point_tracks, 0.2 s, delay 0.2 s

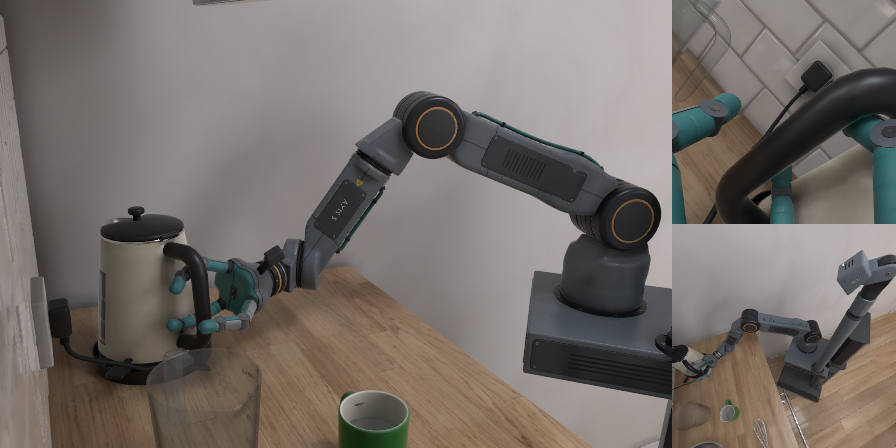R -207 120 848, -60 20 -78, -77 -40 49, 59, tips 0 -44 147, 26 19 146, -32 16 147. Camera 497, 2 -95 -30
0: (246.7, 284.9, 0.941)
1: (204.3, 322.9, 0.829)
2: (167.3, 296.2, 0.867)
3: (0.000, -0.044, 0.147)
4: (0.026, 0.019, 0.146)
5: (-0.032, 0.016, 0.147)

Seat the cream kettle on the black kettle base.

0: (244.9, 283.9, 0.943)
1: (197.5, 318.5, 0.836)
2: (169.9, 299.8, 0.865)
3: (0.000, -0.030, 0.145)
4: (0.016, 0.009, 0.142)
5: (-0.016, 0.010, 0.143)
